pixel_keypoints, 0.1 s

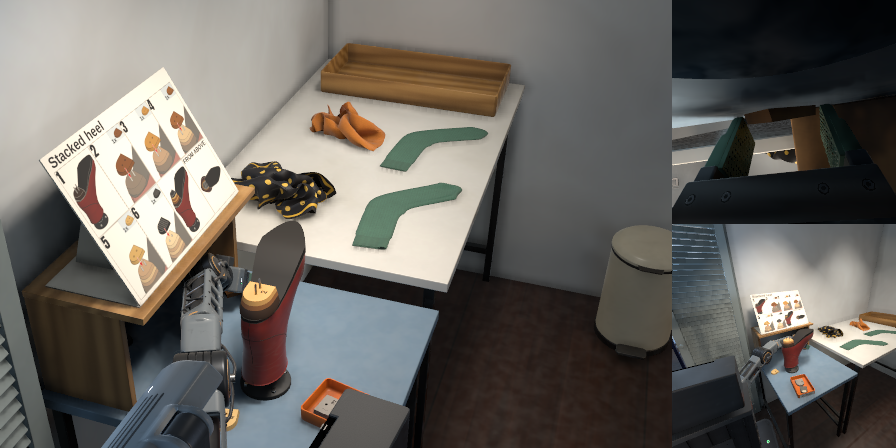R -233 124 1923, 19 11 98, -97 -14 20, 69. Base. Camera 1159, 1 -84 -53

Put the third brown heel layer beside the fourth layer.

R379577500414585500379576500 B500500500
